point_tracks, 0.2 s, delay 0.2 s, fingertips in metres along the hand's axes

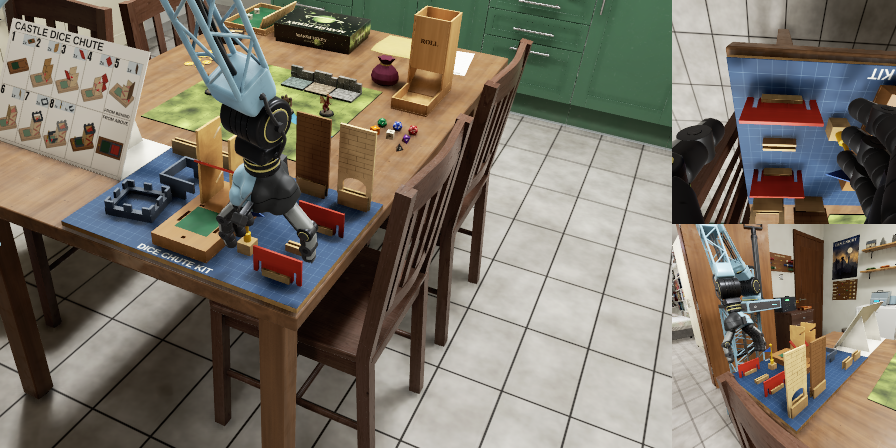R -114 28 1258, 3 69 72, -90 -30 32, 119, tips 0 -72 176, 30 71 178, 0 70 178, -30 71 178. Base. Camera 855, 5 -82 -57
0: (265.3, 190.0, 1.172)
1: (305.7, 250.3, 1.235)
2: (239.1, 226.6, 1.280)
3 thumb: (0.000, -0.072, 0.176)
4 index: (0.030, 0.071, 0.178)
5 middle: (0.000, 0.070, 0.178)
6 ring: (-0.030, 0.071, 0.178)
base: (0.000, 0.000, 0.000)

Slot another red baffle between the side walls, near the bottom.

0: (266.4, 194.5, 1.181)
1: (307.1, 253.9, 1.244)
2: (240.7, 230.6, 1.290)
3 thumb: (0.000, -0.073, 0.176)
4 index: (0.030, 0.070, 0.178)
6 ring: (-0.030, 0.070, 0.178)
